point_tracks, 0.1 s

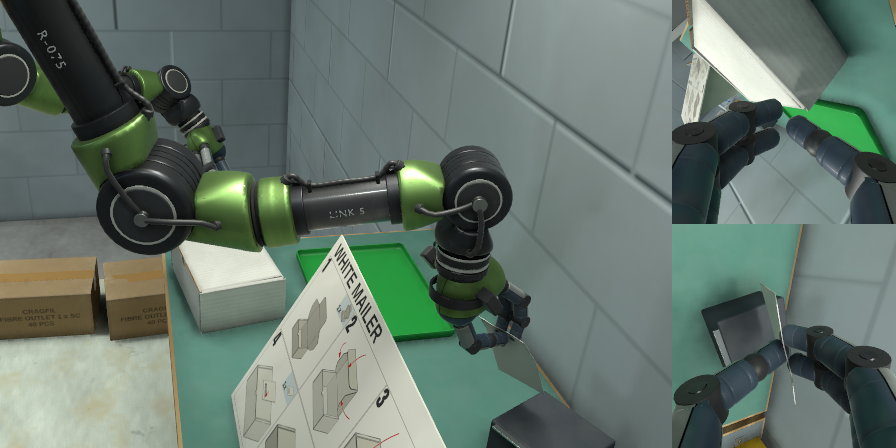R 209 138 955, 49 56 66, 68 -73 11, 0, tips 0 -5 144, 12 6 146, -12 9 144. L -213 -59 1450, 37 84 -39, 47 19 86, 3, tips 0 10 145, 12 -10 147, -12 -10 146. Base. Camera 1585, 6 -88 -47
0: (465.3, 284.2, 0.876)
1: (496.3, 338.9, 0.954)
2: (506.7, 327.0, 0.957)
3: (0.000, -0.005, 0.144)
4: (0.012, 0.006, 0.146)
5: (-0.012, 0.009, 0.144)
10: (203.9, 141.5, 1.497)
11: (226.7, 193.3, 1.460)
12: (219.5, 190.5, 1.440)
13: (0.000, 0.010, 0.145)
14: (0.012, -0.010, 0.147)
15: (-0.012, -0.010, 0.146)
base: (0.000, 0.000, 0.000)

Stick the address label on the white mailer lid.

0: (426.1, 231.9, 0.942)
1: (464.3, 288.3, 1.014)
2: (474.4, 277.3, 1.016)
3: (0.000, 0.004, 0.139)
4: (0.012, -0.005, 0.141)
5: (-0.012, 0.002, 0.141)
10: (218.1, 140.9, 1.445)
11: (237.6, 198.1, 1.415)
12: (229.2, 196.1, 1.396)
13: (0.000, 0.011, 0.145)
15: (-0.012, -0.010, 0.147)
